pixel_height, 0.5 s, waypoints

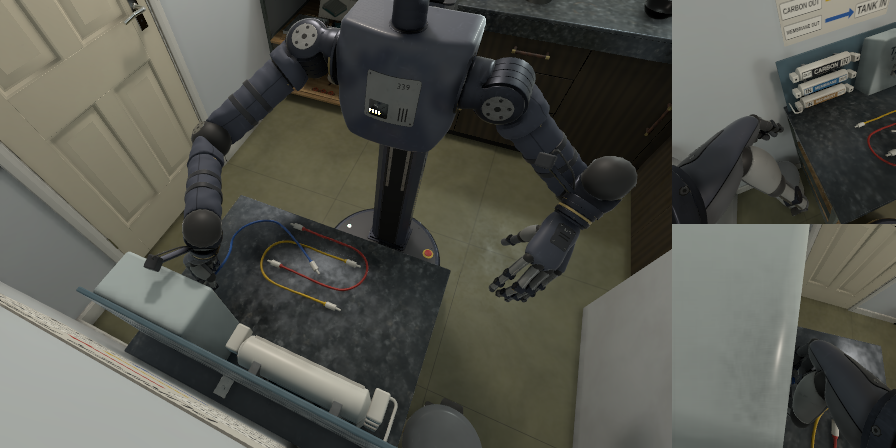R -330 769 340, 14 89 -43, -69 40 60, 0, tips 13 36 105, 18 58 108, 6 45 62, -11 43 56, -22 42 50. L 297 622 317, -40 91 9, 41 9 91, 96, tips 15 12 123, 21 -106 124, 4 -106 125, -13 -107 122, -28 -104 102. Base. Camera 855, -3 83 56, 100 4 0

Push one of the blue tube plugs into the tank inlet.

R204295088500502499499t508525480i507472477m500500500r500500500l500500500 L501265232500500500500
